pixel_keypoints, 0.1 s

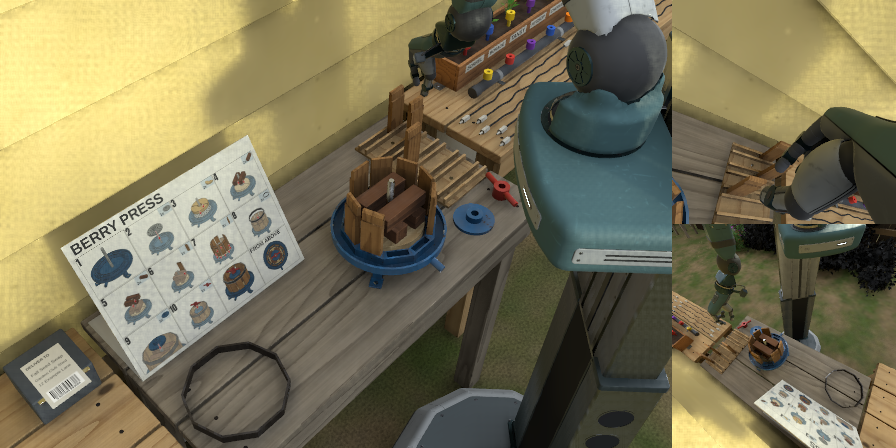R 170 -278 1395, 1 68 73, -37 -68 64, 10, tips 15 29 124, 15 65 125, 6 44 74. Base. Camera 1153, -1 -68 -73

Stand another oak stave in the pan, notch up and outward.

R586220511586304510578289512t500496500i500503500m500500500 B500500500
